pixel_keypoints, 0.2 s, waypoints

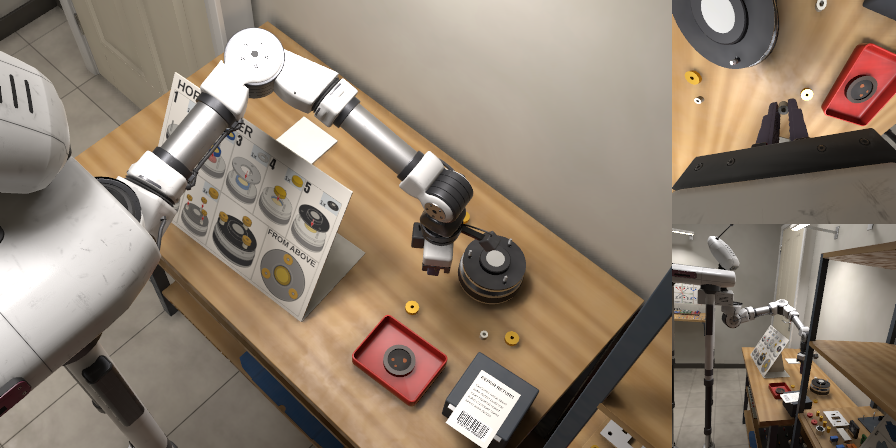R 175 72 1459, 1 52 86, -13 85 -51, 13. Base. Camera 2195, -1 -52 -85

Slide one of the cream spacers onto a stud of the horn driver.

R628485505621529503619548505
